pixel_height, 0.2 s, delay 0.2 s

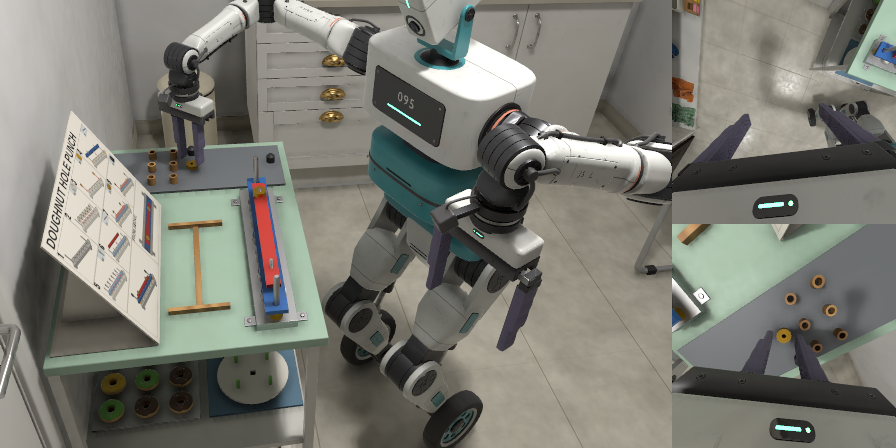R -306 926 1359, 0 100 0, -88 0 47, 42. L 228 672 638, 0 100 0, -61 0 79, 128. Base. Camera 972, 4 64 77, 100 -6 0

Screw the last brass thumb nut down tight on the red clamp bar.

R190156042500496500500 L468308300 B500500500
